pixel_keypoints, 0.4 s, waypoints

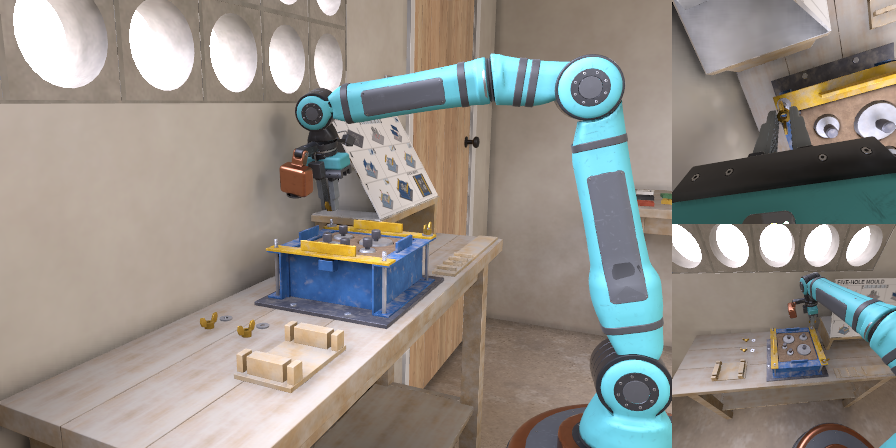R -14 -46 1375, 12 92 37, 85 10 -52, 17. Camera 385, -1 -98 -20

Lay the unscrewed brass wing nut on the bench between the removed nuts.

R451392388456473389463475395
